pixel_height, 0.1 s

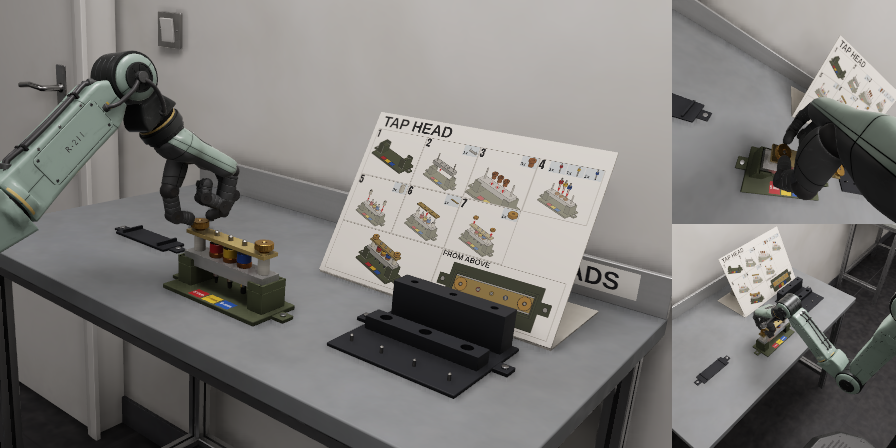R -190 351 1106, 0 100 1, 83 0 56, 10, tips 19 35 129, 25 76 130, 8 54 76, -14 51 68. Camera 453, 2 29 96, 100 -6 0

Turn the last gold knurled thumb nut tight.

R200221107500501500502t500499500i500501500m500500500r500500500
